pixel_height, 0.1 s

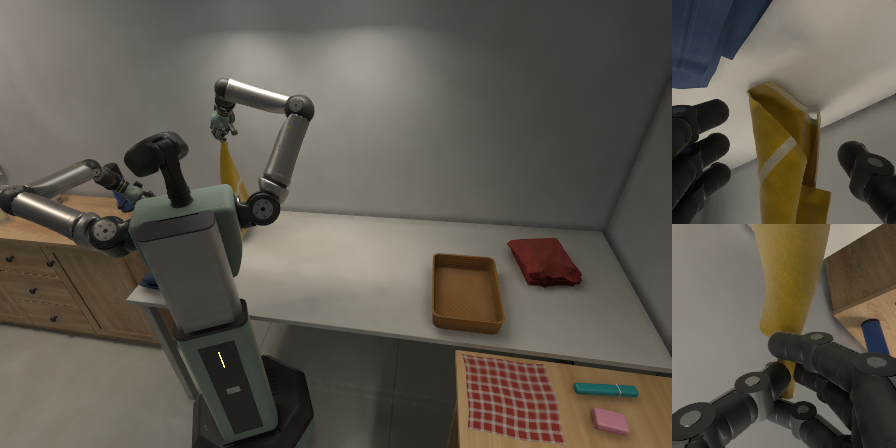R -519 612 1537, -37 82 44, -73 4 -69, 0, tips 0 -5 144, 23 0 142, 0 11 149, -23 -8 141. L -834 871 1421, 63 76 18, -27 0 96, 69, tips 0 44 145, 23 -42 147, 0 -43 147, -23 -42 146. Base. Camera 1108, -4 58 81, 100 7 0

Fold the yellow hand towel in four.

R221134497500486500500t500518489i500500500m500479491r500500500 L157205236500500500501t500500500i500500500m500500500r500500500 B500500500
